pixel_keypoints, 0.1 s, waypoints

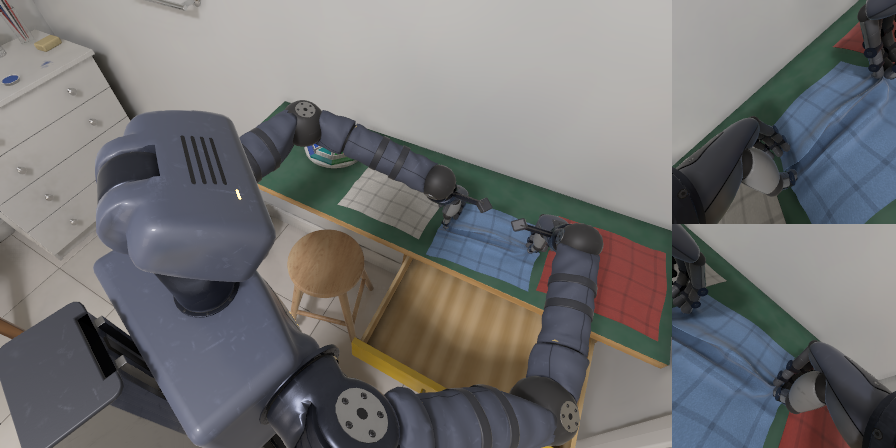R 481 52 908, 1 53 85, 39 -78 49, 0, tips 15 35 124, 21 48 125, 4 46 125, -13 47 122, -28 49 109. L 301 -12 973, 5 68 73, -62 60 -51, 28, tips 15 -25 124, 21 -68 125, 4 -68 125, -12 -69 121, -27 -70 109. Base. Camera 1643, -5 -60 -80

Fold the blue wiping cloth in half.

R717490501693535500694525500t501511497i499493498m500499499r500501500l500500500 L623435509609495506617483503t500500500i500500500m500500500r500500500l500500500 B500500500
